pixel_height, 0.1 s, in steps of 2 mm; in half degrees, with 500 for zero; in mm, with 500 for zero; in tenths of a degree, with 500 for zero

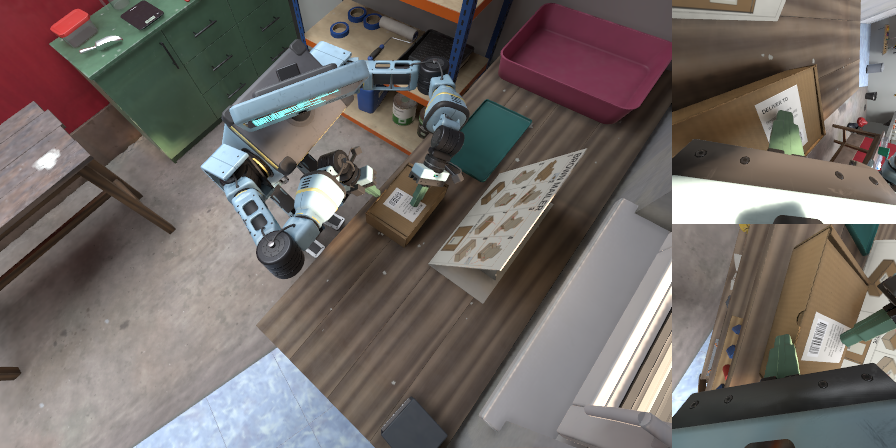R 22 946 536, 58 82 -3, 81 -58 -6, 0. L 141 929 483, -42 72 -55, -78 -60 -20, 0. Base. Camera 1841, -11 91 41, 99 12 0

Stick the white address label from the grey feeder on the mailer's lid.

R376193444500501501500 L405197453502501500501 B500500500
